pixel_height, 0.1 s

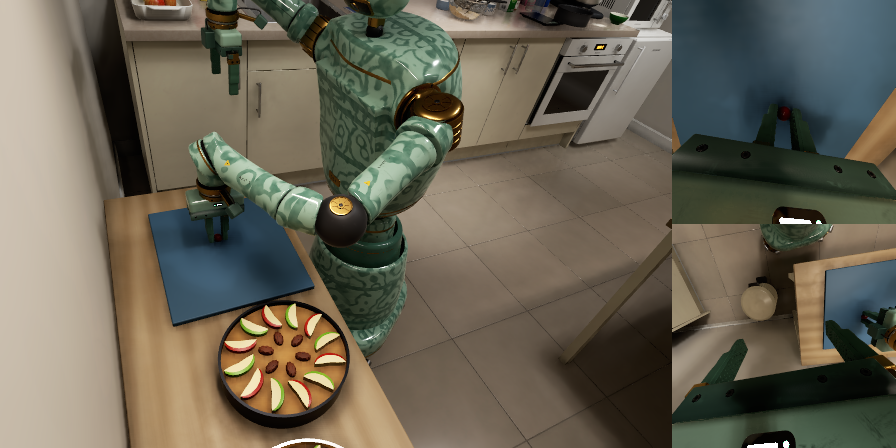R -207 433 987, 0 100 0, 51 0 -86, 110. L -174 675 704, 0 100 0, -91 0 -43, 19. Base. Camera 704, 9 65 76, 99 -14 0

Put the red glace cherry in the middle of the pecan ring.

R223078271 L216232035500500500499
